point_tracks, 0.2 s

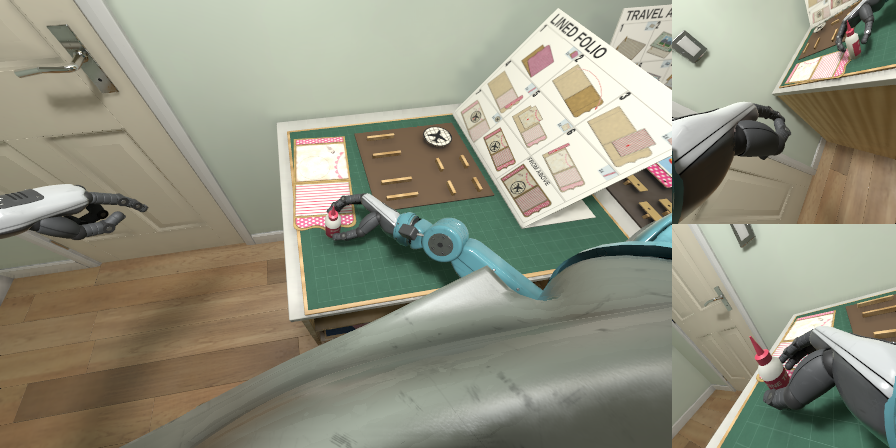R 0 -2 554, -89 34 31, -16 -86 49, 46, tips 15 16 125, 21 78 125, 4 77 125. L -380 17 423, 2 47 88, -43 80 -42, 0, tips 32 -78 94, 29 -110 121, 5 -40 64. Base. Camera 532, 0 -50 -86
0: (387.4, 202.1, 0.517)
1: (337.5, 235.6, 0.538)
2: (332.7, 209.7, 0.570)
3: (0.015, 0.016, 0.125)
4: (0.021, 0.078, 0.125)
5: (0.004, 0.077, 0.125)
10: (28.5, 191.5, 0.317)
11: (101.8, 238.1, 0.419)
12: (111.4, 228.3, 0.427)
13: (0.032, -0.078, 0.094)
14: (0.029, -0.110, 0.121)
15: (0.005, -0.040, 0.064)
base: (0.000, 0.000, 0.000)

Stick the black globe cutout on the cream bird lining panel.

0: (398.0, 198.3, 0.511)
1: (347.9, 236.0, 0.527)
2: (341.0, 203.2, 0.568)
3: (0.015, 0.005, 0.125)
4: (0.021, 0.089, 0.125)
5: (0.004, 0.088, 0.125)
10: (28.4, 191.6, 0.317)
11: (101.6, 238.1, 0.419)
12: (111.3, 228.3, 0.427)
